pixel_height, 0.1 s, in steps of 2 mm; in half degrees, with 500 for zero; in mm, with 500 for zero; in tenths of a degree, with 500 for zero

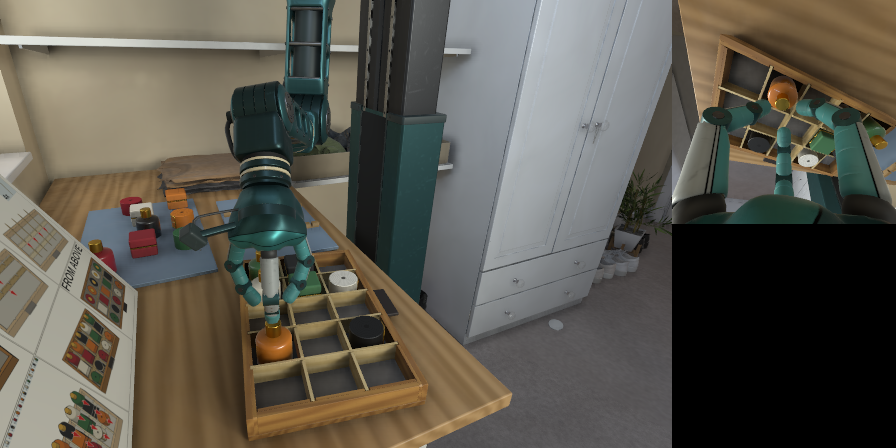R -77 308 422, 0 100 0, -16 0 99, 36, tips 0 -27 152, 22 13 153, -23 13 153. Base. Camera 1179, 1 42 91, 100 -3 0

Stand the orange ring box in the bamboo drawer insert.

R259275444500502500528t500485500i513508500m487508500 B500500500
